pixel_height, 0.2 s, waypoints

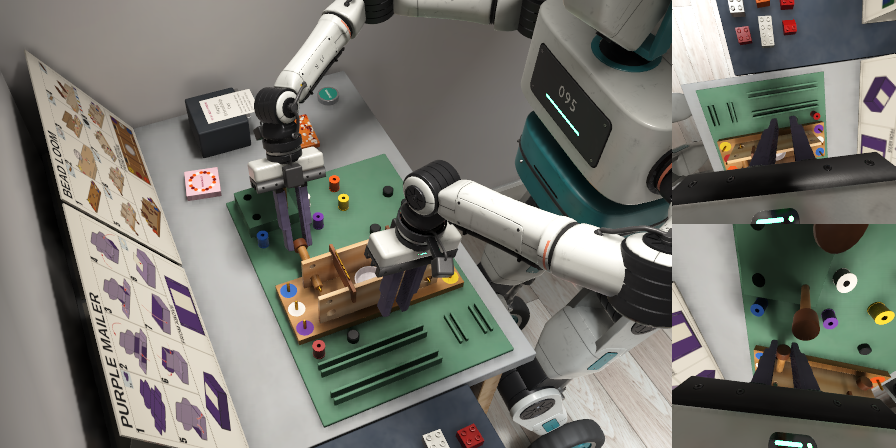R -71 1057 819, 12 89 -45, 92 7 39, 25. L 91 957 615, -14 99 -6, -91 -15 -39, 22. Base. Camera 1114, 0 78 63, 100 0 0

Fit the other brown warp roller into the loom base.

R302251055499500499488 L393303157 B500500500
